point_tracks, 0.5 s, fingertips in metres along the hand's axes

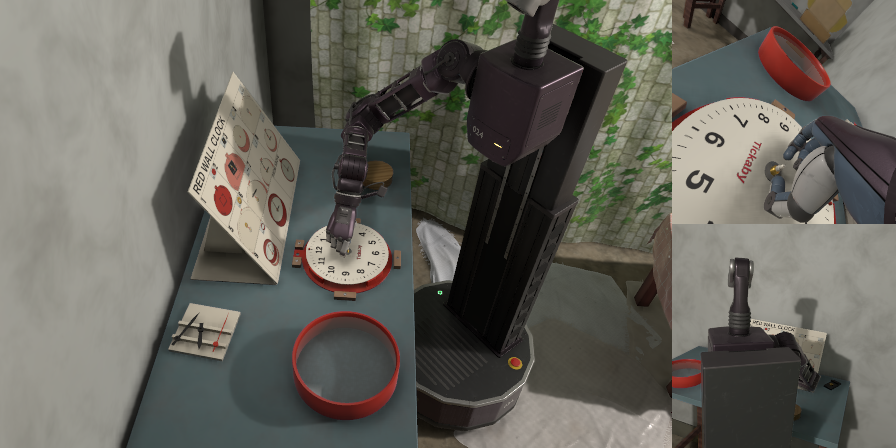R 24 62 1419, -2 70 72, -25 69 -68, 12, tips 14 22 91, 14 57 92, 5 37 62, -8 34 56, -18 33 50. Base. Camera 1092, 1 -70 -72
0: (346.4, 213.6, 1.333)
1: (346.4, 243.5, 1.430)
2: (343.3, 252.9, 1.408)
3 thumb: (0.014, 0.022, 0.091)
4 index: (0.014, 0.057, 0.092)
5 middle: (0.005, 0.037, 0.062)
6 ring: (-0.008, 0.034, 0.056)
7 little: (-0.018, 0.033, 0.050)
base: (0.000, 0.000, 0.000)

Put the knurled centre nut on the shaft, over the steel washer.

0: (346.5, 181.7, 1.360)
1: (347.4, 212.8, 1.458)
2: (342.3, 222.4, 1.434)
3 thumb: (0.014, 0.019, 0.091)
4 index: (0.014, 0.060, 0.092)
6 ring: (-0.008, 0.034, 0.055)
7 little: (-0.017, 0.033, 0.050)
